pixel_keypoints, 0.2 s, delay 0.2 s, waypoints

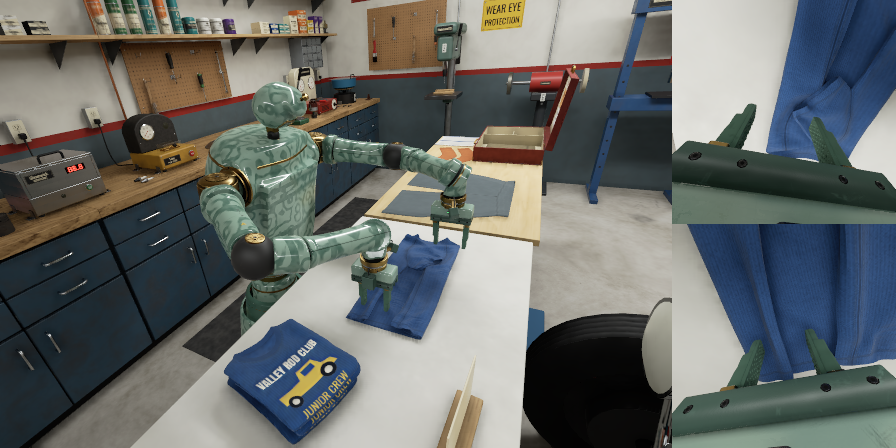R 105 212 911, 8 89 46, 88 16 -45, 54. L 340 53 1013, 8 89 44, -88 -15 46, 70. Base. Camera 631, -8 -89 -45

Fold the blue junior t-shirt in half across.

R537563503525612503551623503 B500500500
